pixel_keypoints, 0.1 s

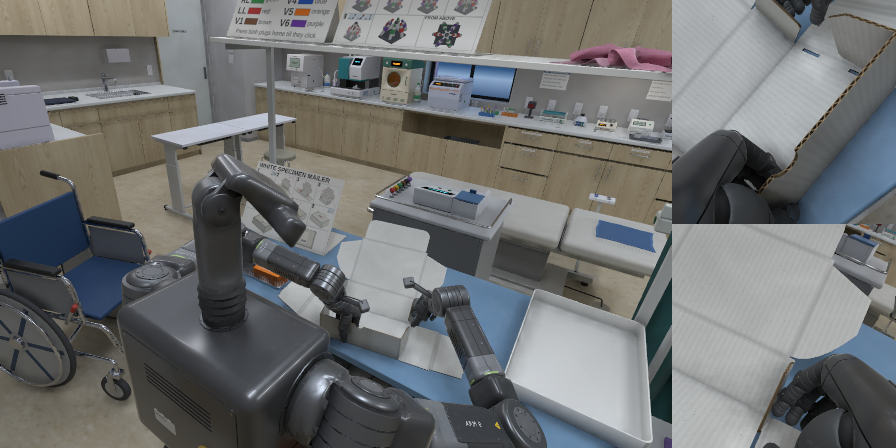R 226 269 1108, -33 75 57, 35 -47 81, 23, tips 15 28 124, 21 66 125, 4 67 125, -12 68 122, -27 70 110. L 26 318 1086, -15 95 29, -60 14 -78, 0, tips 16 -42 122, 20 -56 124, 4 -54 122, -12 -52 119, -28 -56 109. Base. Camera 788, 4 -89 -45

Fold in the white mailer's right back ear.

R586597511565645512570627516t500498500i500501500m500500500r500500500l500500500 L515614503505673502509669502t500472485i501517494m500504498r500500500l500500500 B500500500
